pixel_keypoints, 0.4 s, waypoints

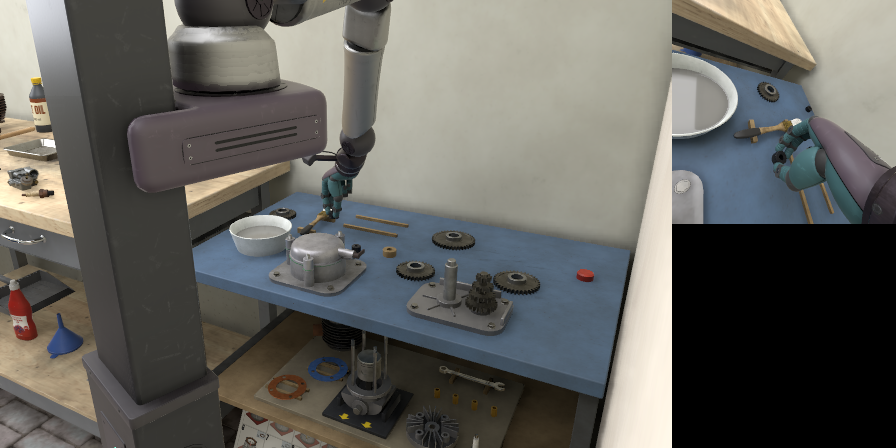R -5 -30 1390, 1 92 39, -35 -36 87, 13, tips 15 34 123, 24 63 125, 6 61 125, -10 40 59, -21 40 53. Base. Camera 572, -1 -92 -38

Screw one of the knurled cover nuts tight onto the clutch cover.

R495393482499467488494463477t503523491i498486495m500488495r500501499l500501499 B500500500
